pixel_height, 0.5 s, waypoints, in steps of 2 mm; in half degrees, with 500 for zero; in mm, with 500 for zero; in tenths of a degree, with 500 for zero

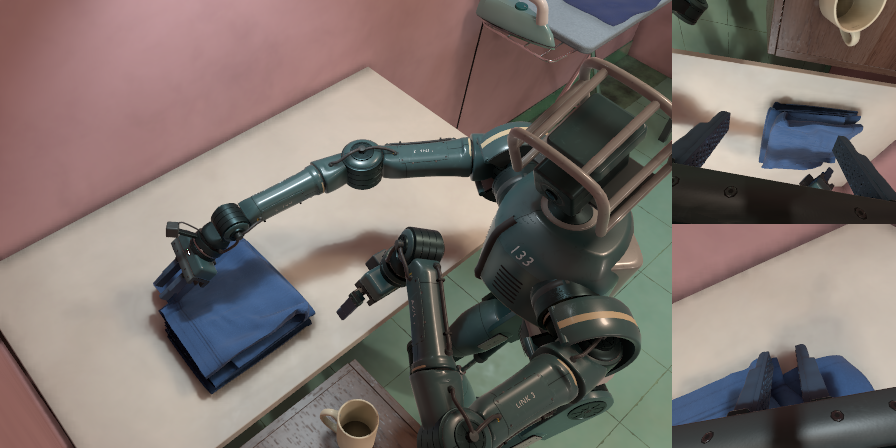R -321 1169 799, -68 65 -33, -43 0 90, 26. L 90 1039 695, -34 93 15, -74 -17 -64, 110. Base. Camera 2107, 2 77 64, 100 -3 0

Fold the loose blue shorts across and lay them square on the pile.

R181258497504498491527 L366297534 B500500500
